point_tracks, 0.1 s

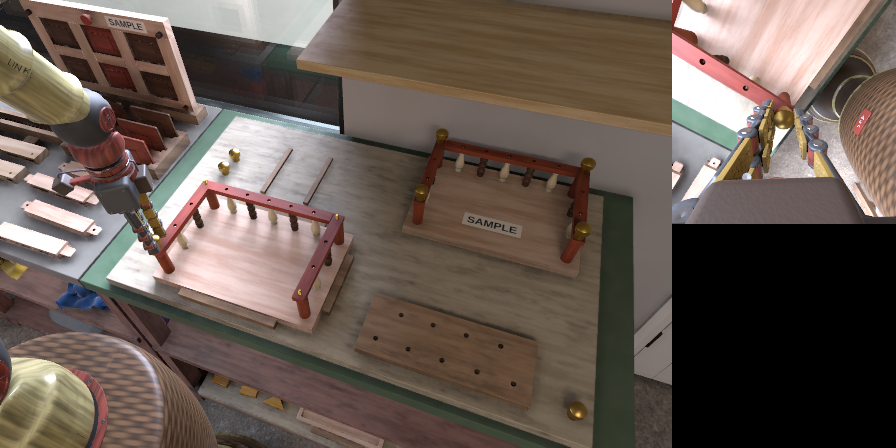R -344 27 871, 5 63 77, 25 74 -62, 24. Camera 1623, -5 -63 -77
0: (124.9, 193.3, 0.778)
1: (150.2, 228.3, 0.885)
2: (150.4, 246.5, 0.857)

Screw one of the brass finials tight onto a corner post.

0: (124.7, 193.0, 0.778)
1: (154.3, 230.1, 0.881)
2: (145.9, 244.1, 0.860)
